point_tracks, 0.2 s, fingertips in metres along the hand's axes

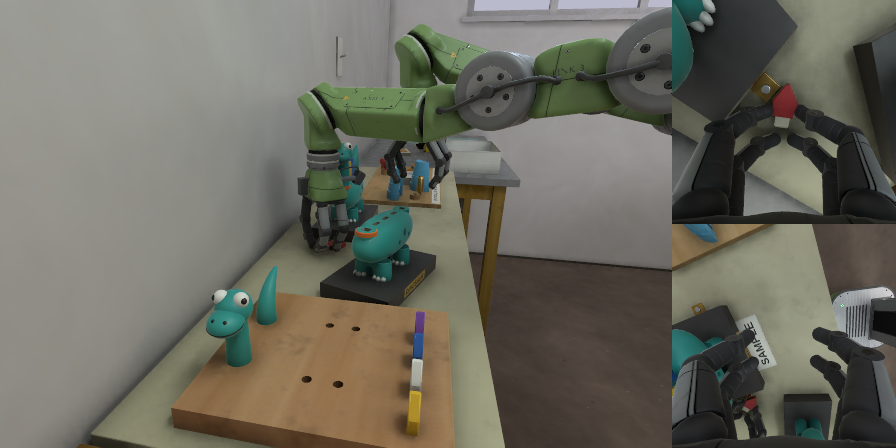R 175 -101 916, 7 89 44, 85 18 -49, 64, tips 18 -40 146, 18 40 147, -18 40 147, -18 -40 146. L -25 37 832, 0 94 33, 48 29 -83, 21, tips 18 18 146, 18 -19 147, -18 -11 144, -18 12 144. Base. Camera 299, 1 -95 -33
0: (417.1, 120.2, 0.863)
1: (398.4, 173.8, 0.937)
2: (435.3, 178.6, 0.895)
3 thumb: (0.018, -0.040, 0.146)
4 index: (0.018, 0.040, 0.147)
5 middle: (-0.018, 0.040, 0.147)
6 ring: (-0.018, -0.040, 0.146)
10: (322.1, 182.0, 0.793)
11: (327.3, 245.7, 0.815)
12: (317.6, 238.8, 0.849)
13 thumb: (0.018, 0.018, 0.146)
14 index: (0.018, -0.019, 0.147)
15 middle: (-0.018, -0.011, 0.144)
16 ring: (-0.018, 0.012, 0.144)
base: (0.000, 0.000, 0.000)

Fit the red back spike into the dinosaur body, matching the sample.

0: (417.2, 120.1, 0.863)
1: (398.5, 173.8, 0.937)
2: (435.3, 178.5, 0.895)
6 ring: (-0.018, -0.040, 0.147)
10: (322.1, 176.0, 0.782)
11: (325.6, 239.5, 0.810)
12: (319.2, 235.1, 0.833)
13 thumb: (0.018, 0.014, 0.145)
14 index: (0.018, -0.014, 0.145)
15 middle: (-0.018, -0.015, 0.145)
16 ring: (-0.018, 0.015, 0.145)
